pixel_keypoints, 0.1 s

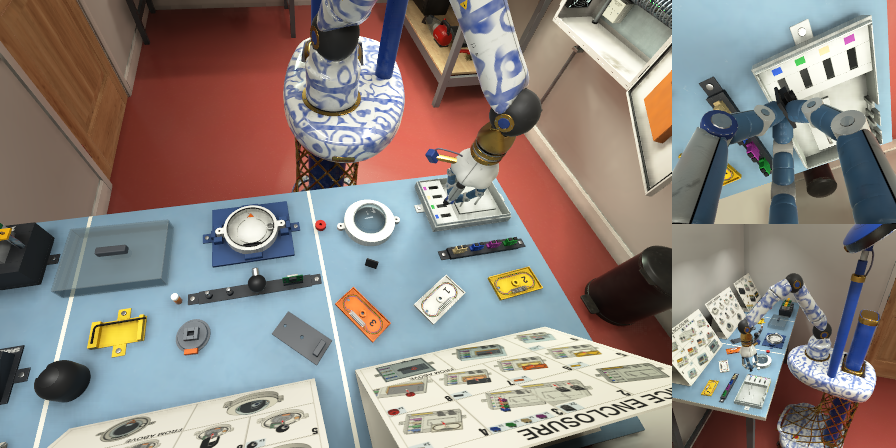R 270 -62 758, -7 47 88, 67 -63 39, 0, tips 0 -7 146, 8 5 146, -6 2 145. Base. Camera 1542, 6 -55 -84

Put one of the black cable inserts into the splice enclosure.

R656385543628437540634430539t500510494i486491491m514493490 B500500500
